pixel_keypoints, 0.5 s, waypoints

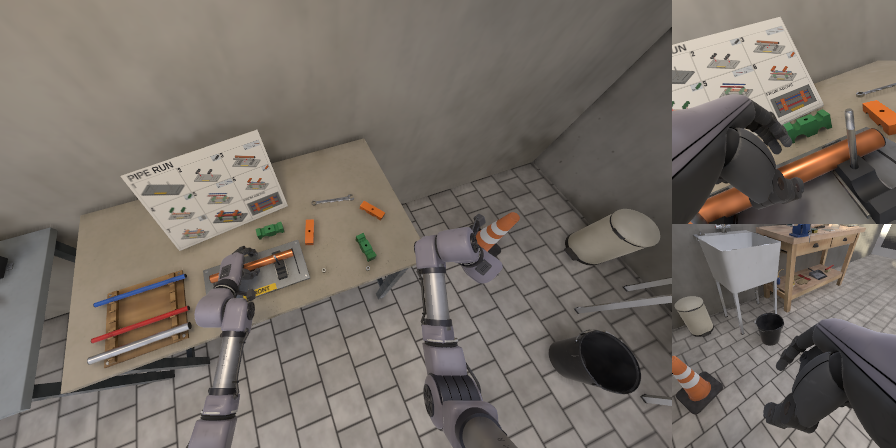R 413 100 737, 25 0 97, 77 61 -20, 26, tips 15 18 124, 23 75 126, 5 44 74, -11 41 66, -27 38 59. L -269 126 833, 28 5 96, 29 95 -14, 39, tips 15 -20 124, 23 -74 125, 5 -74 125, -11 -40 66, -27 -37 59. Base. Head 0 63. Camera 853, 0 -45 -89

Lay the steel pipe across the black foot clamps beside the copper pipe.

R654559500634543499646556501t500500500i500501500m500500499r500500499l500500500 L365556385399568398396534400t500500500i501499500m500500500r500500500l500499500
